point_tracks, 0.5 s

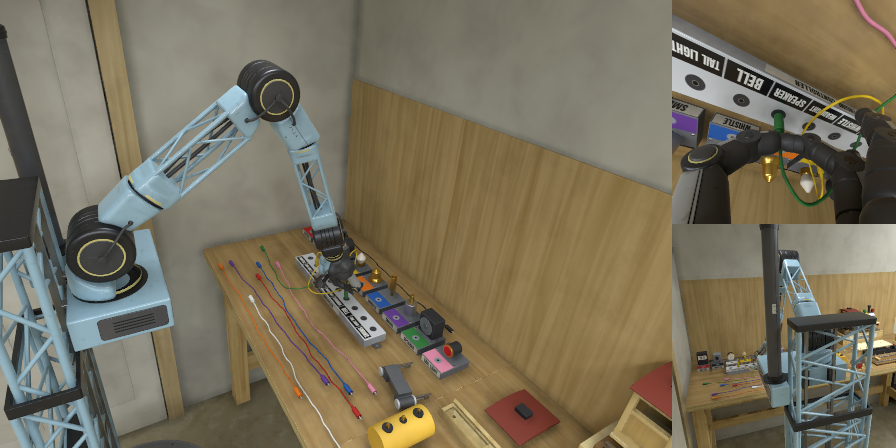R 27 214 1499, 18 67 72, -81 -31 50, 0, tips 0 -14 159, 30 95 176, 0 3 160, -30 94 176. Base. Camera 973, 5 -88 -47
0: (336.7, 265.2, 1.412)
1: (345.5, 287.7, 1.494)
2: (340.7, 285.4, 1.504)
3: (0.000, -0.014, 0.159)
4: (0.030, 0.095, 0.176)
5: (0.000, 0.003, 0.160)
6: (-0.030, 0.094, 0.176)
base: (0.000, 0.000, 0.000)

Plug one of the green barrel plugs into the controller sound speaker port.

0: (338.4, 268.5, 1.421)
1: (346.6, 291.3, 1.501)
2: (341.8, 289.0, 1.511)
3: (0.000, 0.010, 0.140)
5: (0.000, -0.032, 0.128)
